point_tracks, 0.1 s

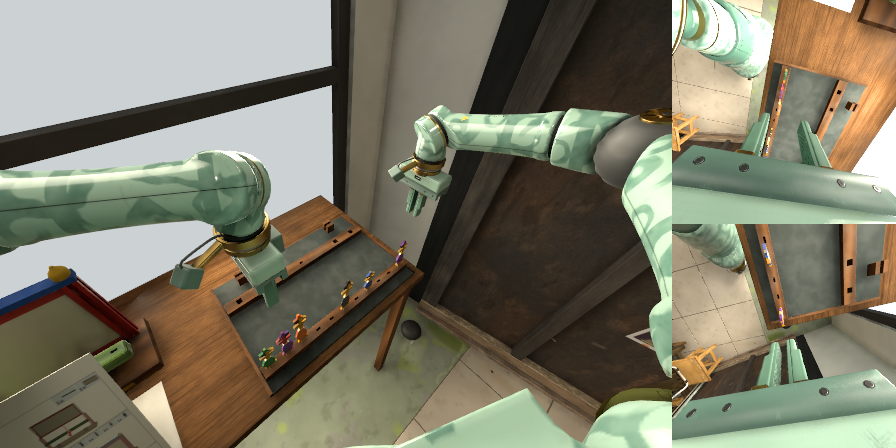R 199 -37 664, -1 72 70, -65 -54 54, 10. L -121 109 435, 0 72 69, -65 -52 54, 40. Base. Camera 684, 0 -72 -69
0: (424.7, 167.9, 0.580)
1: (417.7, 211.4, 0.656)
2: (408.2, 205.5, 0.672)
10: (246.2, 239.3, 0.352)
11: (254.3, 276.4, 0.451)
12: (272.5, 300.1, 0.418)
base: (0.000, 0.000, 0.000)

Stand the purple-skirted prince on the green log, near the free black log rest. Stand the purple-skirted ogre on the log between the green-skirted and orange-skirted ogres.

0: (423.8, 167.8, 0.580)
1: (417.1, 211.3, 0.656)
2: (407.5, 205.4, 0.672)
10: (244.6, 239.3, 0.352)
11: (253.3, 276.3, 0.452)
12: (271.3, 300.1, 0.419)
base: (-0.001, -0.007, -0.013)
